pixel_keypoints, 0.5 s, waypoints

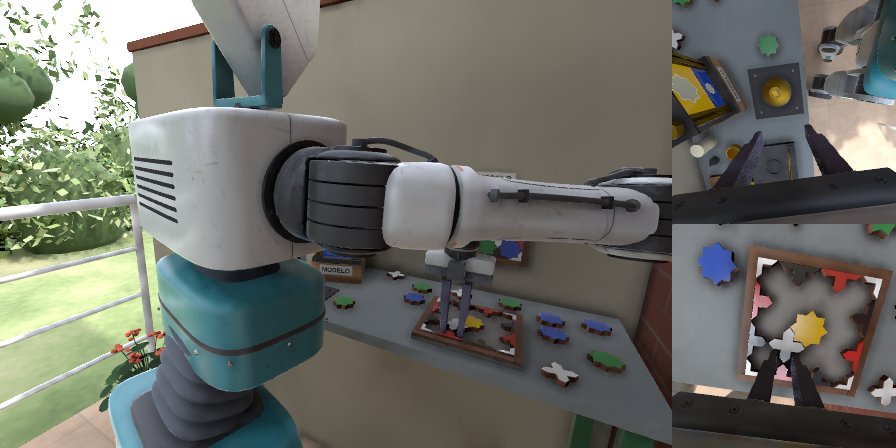R 251 222 693, -2 98 22, 87 12 -47, 23. L -153 5 873, -2 98 22, -48 19 -86, 70. Base. Camera 390, 2 -98 -22

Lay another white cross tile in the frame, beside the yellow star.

R619561505594632519634646493 L442435500432506500453497500 B500500500
